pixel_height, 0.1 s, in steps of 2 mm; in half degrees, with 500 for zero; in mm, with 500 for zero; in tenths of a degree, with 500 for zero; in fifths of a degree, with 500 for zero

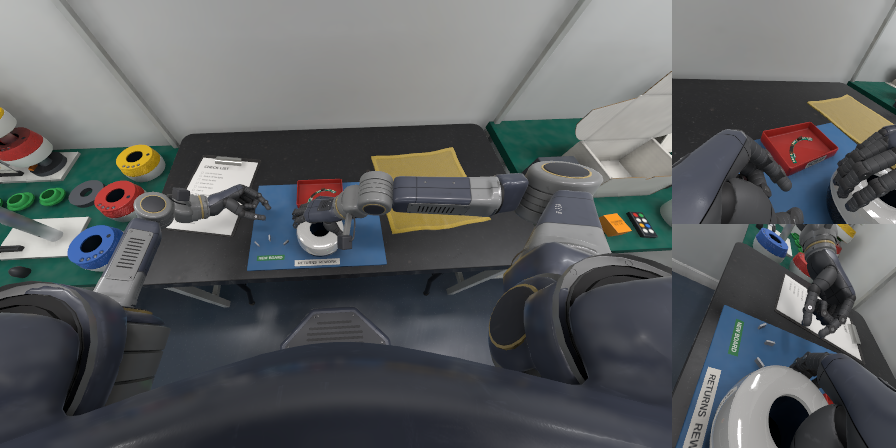R -46 558 272, -5 100 -2, -95 -4 31, 96, tips 18 -22 118, 22 114 119, 4 115 119, -13 113 118, -27 108 100. L -201 534 323, 79 57 -21, -26 1 -96, 8, tips 15 -31 125, 16 -64 126, 7 -43 74, -10 -40 66, -21 -39 59. Base. Head -3 62. Camera 1369, 0 88 47, 100 0 0

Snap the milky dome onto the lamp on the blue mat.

R318230409500500500500t500551507i498472506m501485503r501494502l500501499 L263211417500500500501t500500500i500500500m500500500r500500499l500500500 B500500500 E500499
